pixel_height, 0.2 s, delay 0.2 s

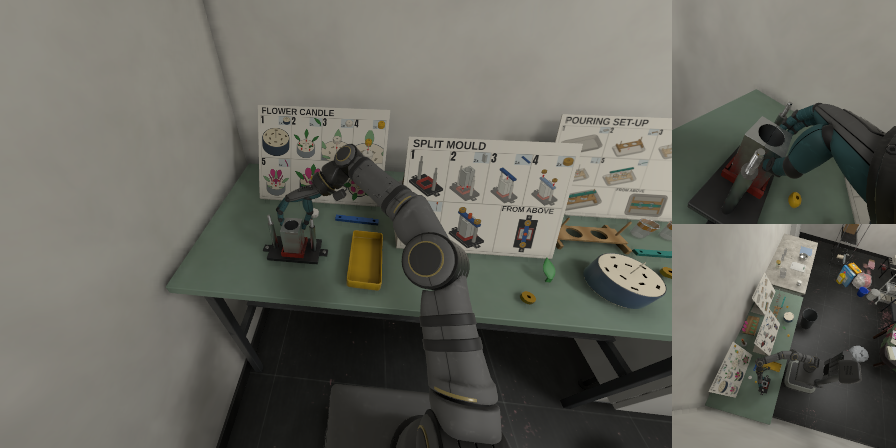R -111 460 482, -22 92 -32, -97 -20 11, 41, tips 13 13 104, 20 67 105, 6 66 105. Base. Camera 553, 0 69 72, 100 0 0

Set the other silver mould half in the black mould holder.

R293223090500500500502t500498500i500502500m500502500 B500500500
